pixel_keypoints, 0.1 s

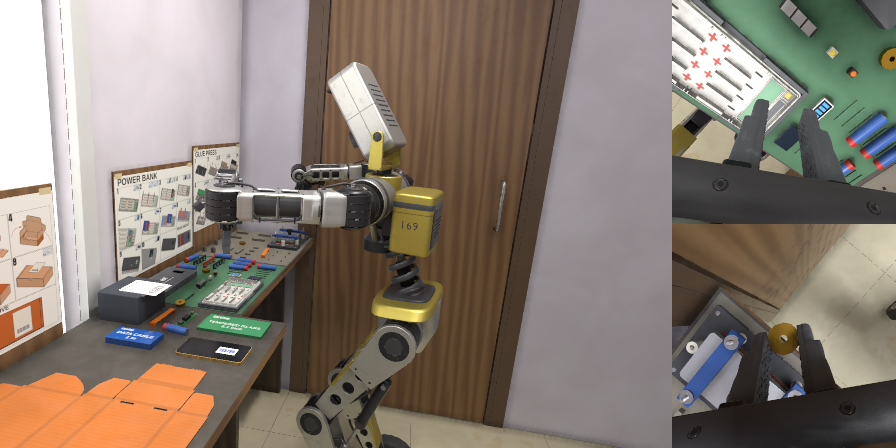R -98 -24 1828, 24 85 48, 67 21 -71, 23. L -332 73 1321, -7 97 22, -31 -24 92, 27. Base. Camera 515, 7 -97 -23

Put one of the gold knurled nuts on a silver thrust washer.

R460459489466495487470498492 L391477500
